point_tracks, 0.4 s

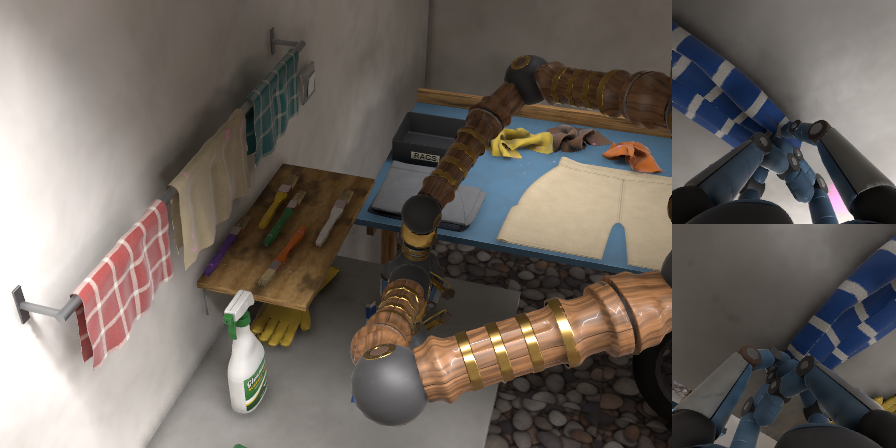R 159 206 1878, -6 80 59, -99 -13 7, 0, tips 0 0 170, -27 0 110, 0 16 181, 15 0 140. L 127 340 1697, -3 80 60, 99 10 -9, 1, tips 0 8 176, -27 0 110, 0 -13 179, 12 0 140. Base. Camera 2206, -1 -81 -59
0: (411.6, 273.6, 1.806)
1: (410.1, 314.9, 1.877)
2: (401.2, 313.7, 1.879)
3: (0.000, 0.000, 0.170)
4: (-0.027, 0.000, 0.110)
5: (0.000, 0.016, 0.181)
6: (0.015, 0.000, 0.140)
10: (402.0, 347.8, 1.625)
11: (402.7, 390.5, 1.696)
12: (392.5, 389.2, 1.698)
13: (0.000, 0.008, 0.176)
14: (-0.027, 0.000, 0.110)
15: (0.000, -0.013, 0.179)
16: (0.012, 0.000, 0.140)
base: (0.000, 0.000, 0.000)

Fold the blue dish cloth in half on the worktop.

0: (407.4, 266.5, 1.797)
1: (407.7, 308.3, 1.868)
2: (398.8, 307.3, 1.870)
3: (0.000, -0.001, 0.172)
4: (-0.026, 0.000, 0.113)
5: (0.000, 0.005, 0.176)
6: (0.021, 0.000, 0.130)
10: (398.3, 340.0, 1.615)
11: (399.9, 383.3, 1.685)
12: (390.0, 382.2, 1.687)
13: (0.000, 0.002, 0.173)
14: (-0.026, 0.000, 0.114)
15: (0.000, -0.006, 0.176)
16: (0.018, 0.000, 0.129)
